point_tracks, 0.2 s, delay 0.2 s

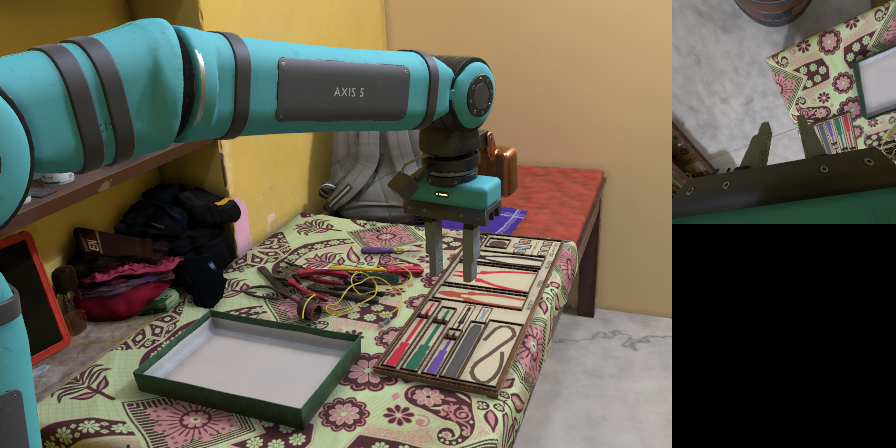R 149 56 879, 8 93 36, -81 -15 57, 36. Base. Camera 725, -8 -93 -36
0: (450.0, 176.8, 0.836)
1: (472.3, 270.8, 0.863)
2: (432.2, 262.6, 0.895)
base: (0.000, 0.000, 0.000)

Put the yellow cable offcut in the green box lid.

0: (450.1, 176.9, 0.836)
1: (472.4, 270.8, 0.863)
2: (432.3, 262.6, 0.895)
base: (-0.017, -0.055, 0.071)
